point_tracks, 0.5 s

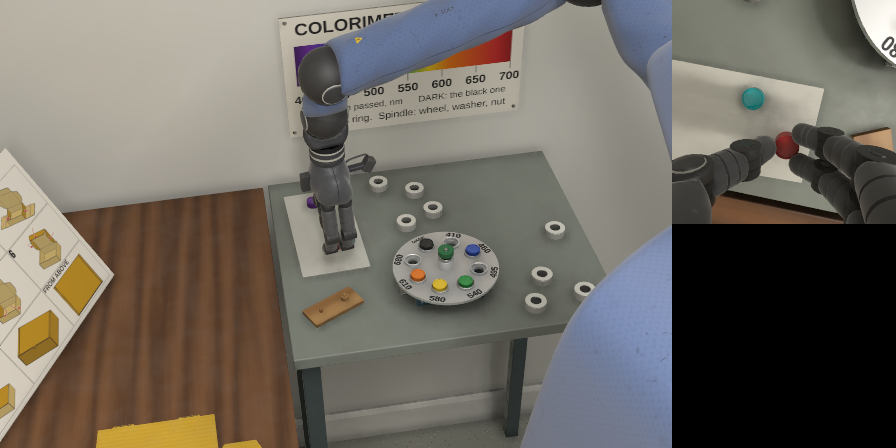R -6 23 1799, 5 76 65, 31 61 -73, 12, tips 0 -19 177, 15 16 178, -15 16 178. Camera 1226, -5 -77 -64
0: (328.3, 183.3, 1.721)
1: (329.2, 230.2, 1.810)
2: (334.6, 241.3, 1.787)
3: (0.000, -0.019, 0.177)
4: (0.015, 0.016, 0.178)
5: (-0.015, 0.016, 0.178)

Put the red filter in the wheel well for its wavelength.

0: (400.6, 187.2, 1.662)
1: (399.2, 238.2, 1.747)
2: (403.1, 245.4, 1.732)
3: (0.000, -0.011, 0.174)
4: (0.015, 0.011, 0.176)
5: (-0.015, 0.012, 0.176)
